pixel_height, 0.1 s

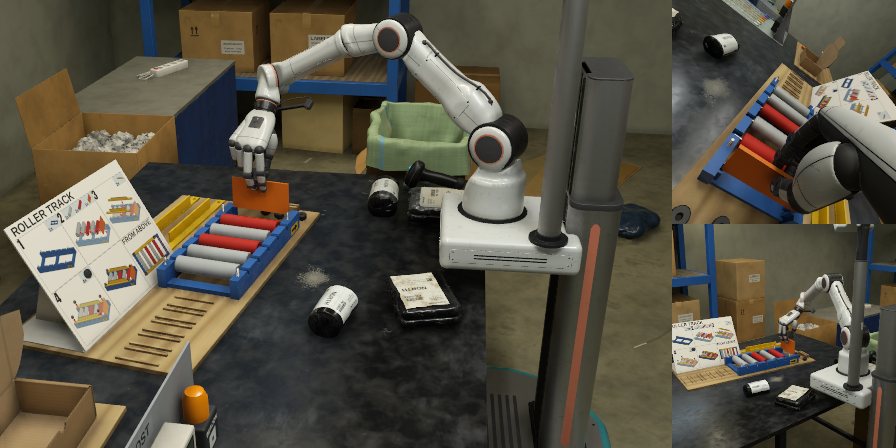R -206 837 2067, -3 100 -4, -33 -5 -94, 1, tips 21 55 176, 34 76 178, 9 77 178, -15 60 80, -31 59 72. Base. Camera 977, 0 42 91, 100 0 0

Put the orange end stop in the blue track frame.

R260184134500500500499t502519494i498490496m499491496r500500500l501500500
